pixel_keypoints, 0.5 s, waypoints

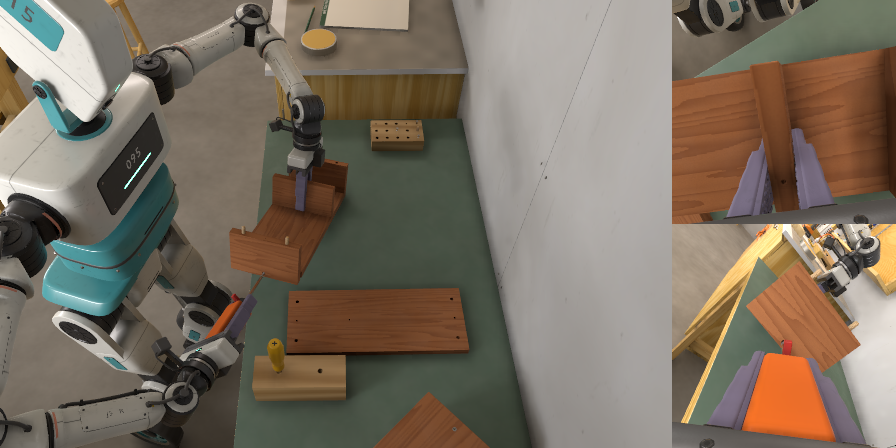R -196 170 1187, 30 -54 78, 75 -38 -55, 42. L -86 -54 1461, -9 81 58, 29 -54 79, 18. Base. Camera 1180, -1 -62 -78

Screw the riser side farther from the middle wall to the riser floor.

R381673510398617507414606512 L466407494464469483461475491 B500500500
